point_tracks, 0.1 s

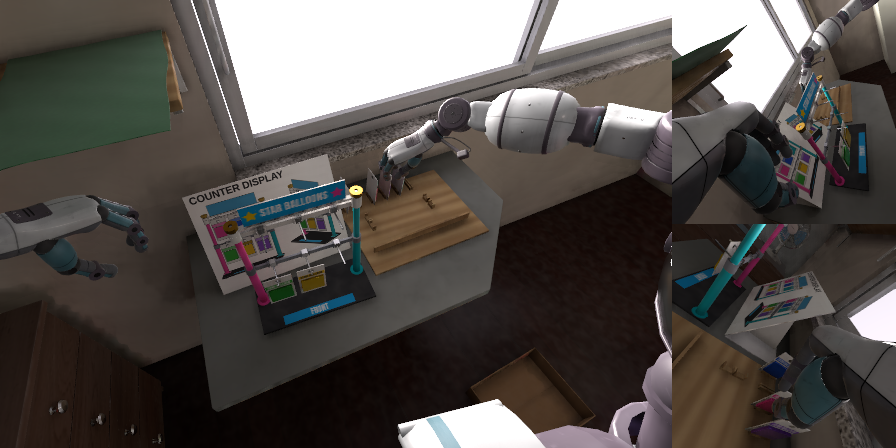R 176 -149 1032, -14 46 88, -98 9 -20, 3, tips 22 41 153, 24 75 155, 9 55 93. L -360 51 562, 17 49 85, -55 76 -33, 36, tips 22 -30 153, 34 -86 155, 9 -86 154. Base. Camera 865, -5 -64 -77
0: (404.8, 148.7, 0.927)
1: (395.8, 174.1, 1.034)
2: (388.8, 174.5, 1.030)
3: (0.022, 0.041, 0.153)
4: (0.024, 0.075, 0.155)
5: (0.009, 0.055, 0.093)
10: (57.0, 217.3, 0.460)
11: (106.4, 267.4, 0.553)
12: (132.3, 240.5, 0.572)
13: (0.022, -0.030, 0.153)
14: (0.034, -0.086, 0.155)
15: (0.009, -0.086, 0.154)
base: (0.000, 0.000, 0.000)

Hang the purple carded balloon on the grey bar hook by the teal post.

0: (402.9, 142.2, 0.956)
1: (393.8, 167.5, 1.063)
2: (387.0, 168.5, 1.057)
3: (0.021, 0.041, 0.153)
10: (56.8, 218.0, 0.460)
11: (106.3, 267.9, 0.554)
12: (132.2, 240.9, 0.572)
13: (0.021, -0.030, 0.153)
